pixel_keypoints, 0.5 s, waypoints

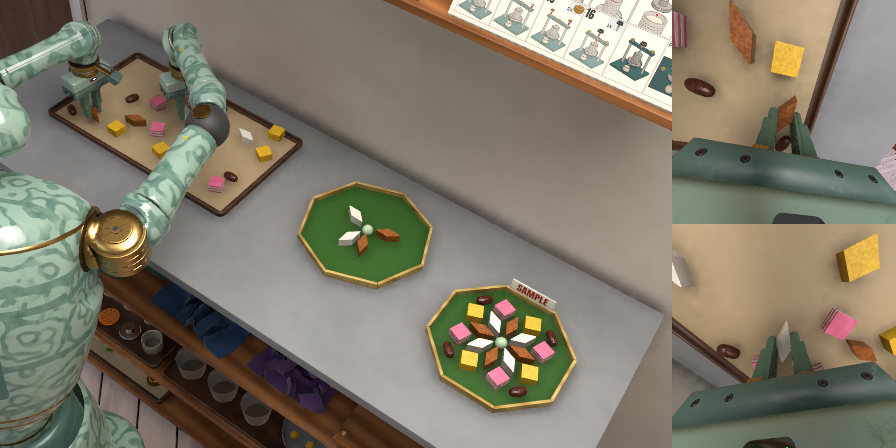R -366 -275 2003, -8 67 74, -86 33 -40, 19. L -593 -277 1981, -9 67 74, -61 55 -57, 19. Base. Camera 1377, 8 -66 -74

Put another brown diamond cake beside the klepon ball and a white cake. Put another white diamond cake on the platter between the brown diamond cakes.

R329250476338307477328316476 L230242479234310480240298480 B500500500
